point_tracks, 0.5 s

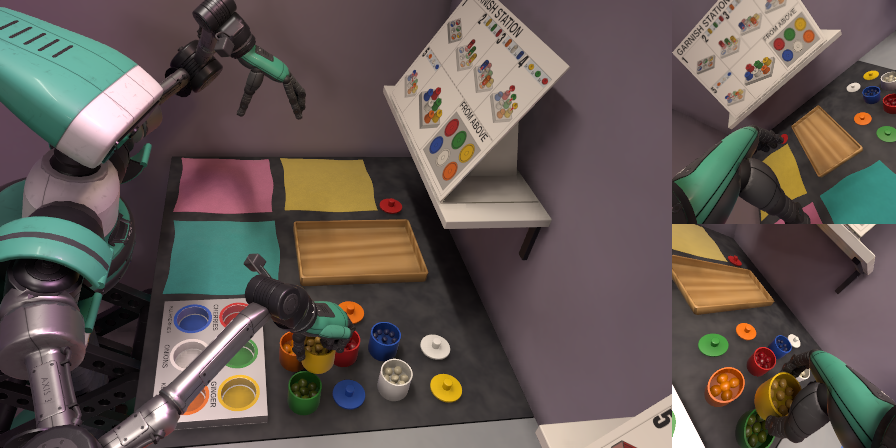R -29 217 974, -10 77 63, 85 -27 46, 53, tips 15 11 124, 24 80 125, 6 80 125, -10 42 56, -22 42 51. L -135 -231 1133, -10 76 64, -99 0 -16, 96, tips 15 12 123, 21 -106 124, 4 -106 125, -13 -107 122, -28 -104 102. Base. Camera 1694, 10 -77 -64
0: (324.2, 299.8, 0.898)
1: (300.2, 353.8, 0.957)
2: (336.0, 338.4, 0.991)
3: (0.015, 0.011, 0.124)
4: (0.024, 0.080, 0.125)
5: (0.006, 0.080, 0.125)
6: (-0.010, 0.042, 0.056)
7: (-0.022, 0.042, 0.051)
10: (270.7, 54.9, 1.057)
11: (240.7, 110.0, 1.124)
12: (297.5, 111.6, 1.143)
13: (0.015, 0.012, 0.123)
14: (0.021, -0.106, 0.124)
15: (0.004, -0.106, 0.125)
16: (-0.013, -0.107, 0.122)
17: (-0.028, -0.104, 0.102)
base: (0.000, 0.000, 0.000)

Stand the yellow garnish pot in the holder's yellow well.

0: (323.2, 299.6, 0.897)
1: (303.3, 352.0, 0.960)
2: (331.5, 339.8, 0.986)
3: (0.016, 0.027, 0.122)
4: (0.023, 0.072, 0.125)
5: (0.006, 0.071, 0.123)
6: (-0.010, 0.043, 0.056)
7: (-0.021, 0.041, 0.051)
10: (269.7, 54.6, 1.056)
11: (239.8, 109.8, 1.123)
12: (296.6, 111.3, 1.141)
base: (-0.091, -0.013, 0.000)
